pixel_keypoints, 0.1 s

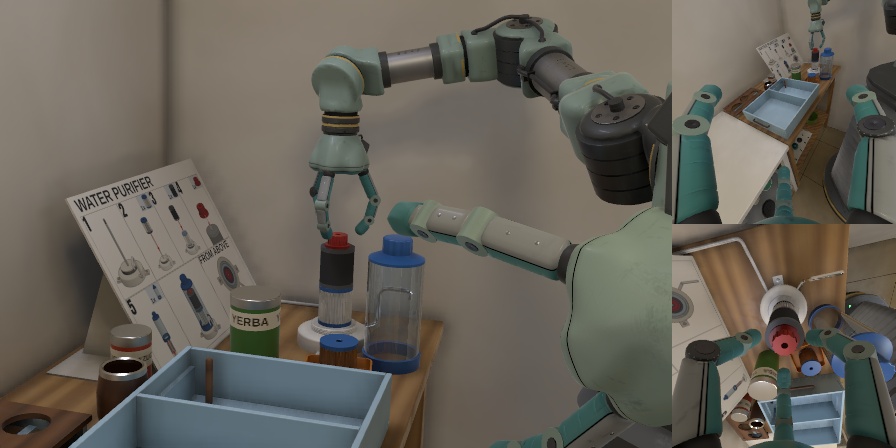R 2 3 1320, -3 97 22, 58 20 -79, 57, tips 0 -38 147, 32 18 147, -31 18 147. L 102 46 457, -38 6 92, 84 -39 37, 142, tips 0 82 147, 71 -41 147, -71 -41 147. Base. Camera 498, 4 -97 -22

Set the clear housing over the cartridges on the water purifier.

R516354483490462475534471492t500499500i502501500m498502500 L846638498784535499564723498 B500500500
